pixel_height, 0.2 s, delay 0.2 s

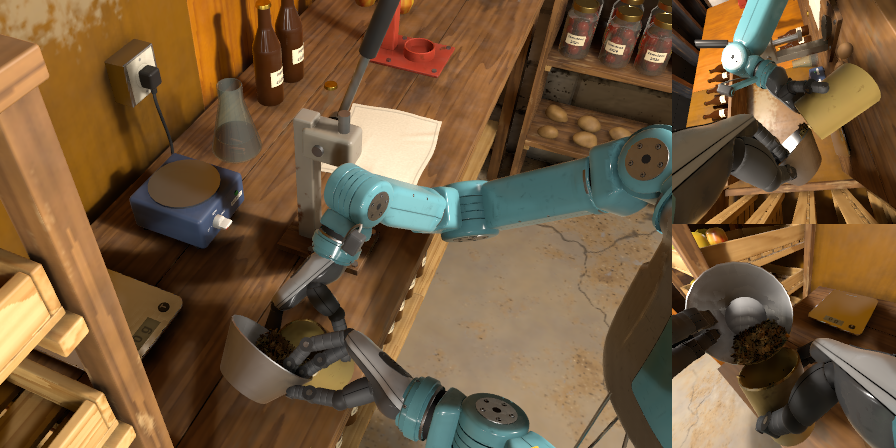R -27 733 477, 22 73 -65, -94 33 4, 71, tips 16 4 124, 21 90 125, 4 90 125. L -42 652 391, -92 40 -4, 20 37 -91, 0, tips 13 -38 124, 19 -50 125, 3 -52 125. Camera 826, 0 71 70, 100 -1 0

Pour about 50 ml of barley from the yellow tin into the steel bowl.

R312355094500500500485t502537494i499476498m500487498 L287390171522500476500t507471486i500518491m502513492
